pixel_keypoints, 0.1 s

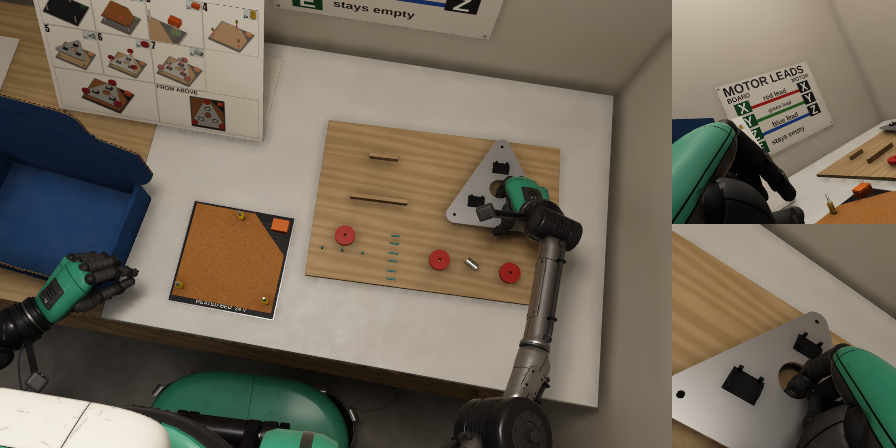R 304 -22 1182, -15 36 92, 14 -92 38, 35, tips 15 11 124, 15 78 125, 6 44 67, -10 40 60, -21 41 54. L -340 88 1037, 68 -14 72, -40 75 53, 0, tips 15 -36 125, 16 -57 125, 6 -44 74, -10 -40 66, -22 -39 60. Base. Camera 1146, 0 -31 -95

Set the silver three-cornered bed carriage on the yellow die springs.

R687441498660495501661466496t501511499i501490498m500500497r500500498l500500499 L221602500292585500295572500t500500500i500500500m500500500r500500500l500500500 B500500500
